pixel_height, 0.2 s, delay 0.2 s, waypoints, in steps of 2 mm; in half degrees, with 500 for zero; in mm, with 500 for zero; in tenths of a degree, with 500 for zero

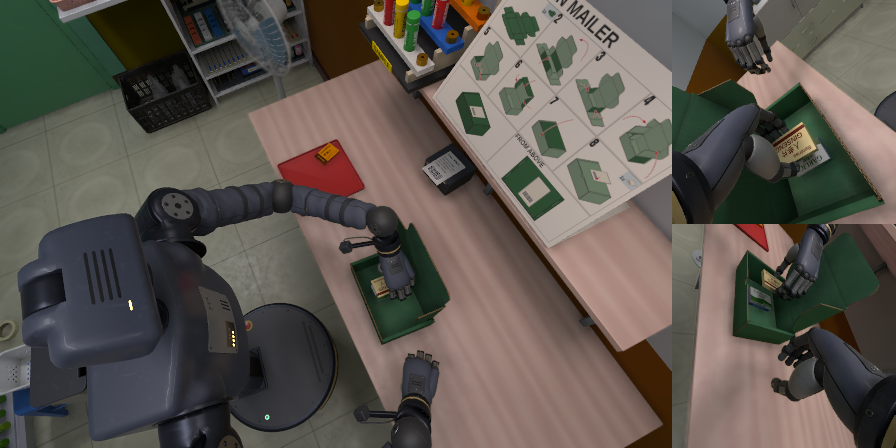R 120 957 13, 18 98 4, 17 -7 98, 29, tips 14 25 125, 21 69 125, 4 69 126, -13 70 122, -27 73 109. L 74 974 239, 0 100 0, -35 0 94, 46, tips 15 -13 124, 21 -73 126, 4 -74 125, -12 -73 122, -28 -70 109. Base. Camera 1926, -7 91 40, 100 7 0

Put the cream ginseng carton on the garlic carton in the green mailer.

R413373484501501501501t500500500i500500500m500500500r500500500l500501500 L388284467500499500485t501487499i499508499m501503499r500502499 B501500499
